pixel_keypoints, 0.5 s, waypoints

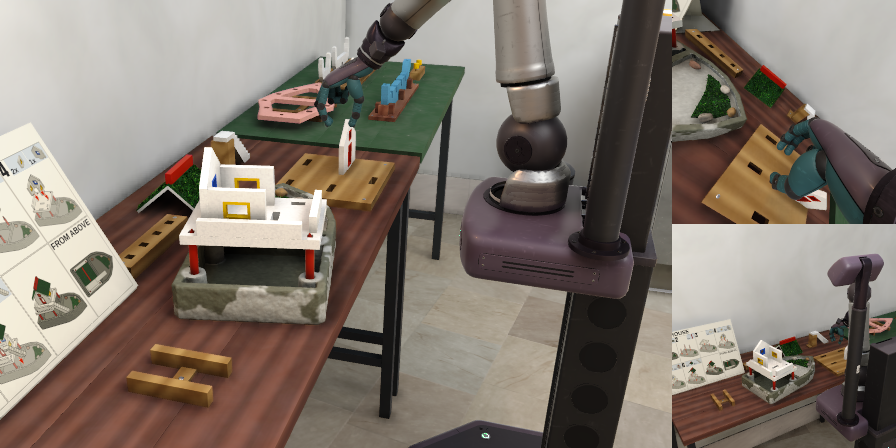R 9 -220 1523, -1 90 43, -98 -9 17, 34, tips 15 22 124, 24 71 125, 7 71 125, -10 40 66, -21 39 59. Camera 635, 1 -90 -43

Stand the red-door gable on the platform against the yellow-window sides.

R511250596523329591498326593t500500500i500500500m500500500r500500500l500500500
